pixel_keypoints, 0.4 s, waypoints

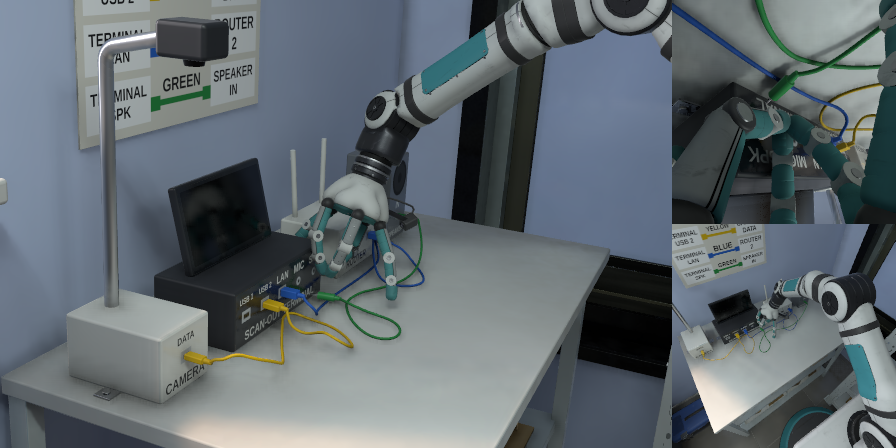R -10 69 1343, -39 92 -5, -41 -22 -89, 0, tips 0 -5 142, 96 -31 141, 6 5 144, -6 6 144, -96 -32 141. Camera 1376, 5 -95 -30

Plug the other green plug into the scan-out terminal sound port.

R523458500496567502489564499t500495502i492502504m500504501r499503501l507502504
